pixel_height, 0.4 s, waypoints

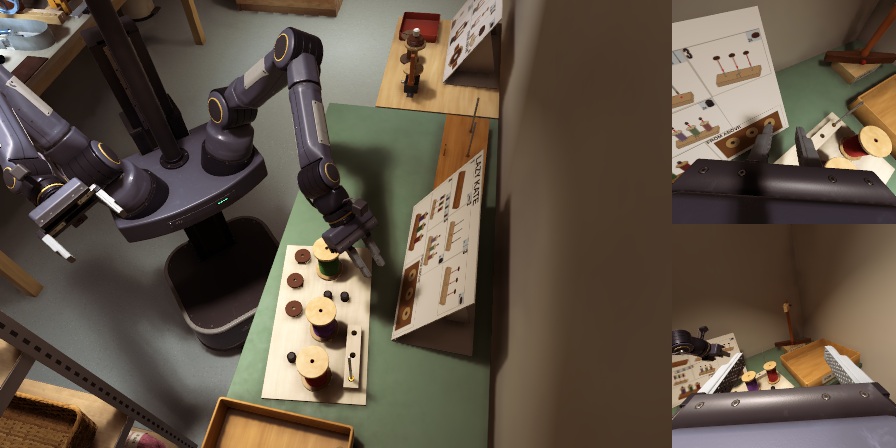R -499 690 504, 78 7 -62, -63 9 -77, 110. L 27 871 521, 47 70 -53, -75 0 -67, 31. Camera 1089, -5 81 59, 100 6 0

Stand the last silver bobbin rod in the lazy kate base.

R093232399500500500500 L341333206499518500500
